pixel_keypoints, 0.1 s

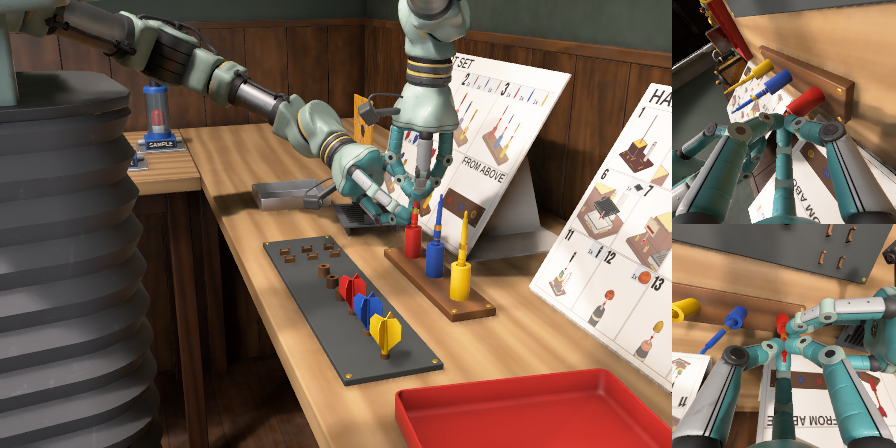R 114 -49 969, -4 92 40, 3 -40 92, 1, tips 0 -8 146, 8 4 146, -8 4 147. L 101 -16 1001, 58 59 -57, -22 78 58, 0, tips 0 8 146, 7 -3 147, -7 -3 146. Base. Camera 1164, -1 -95 -32

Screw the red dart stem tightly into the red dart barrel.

R589319500580448502582443497t500500500i499499500m501499500 L519416499566491499570474499t500496498i495502498m504502498 B500500500
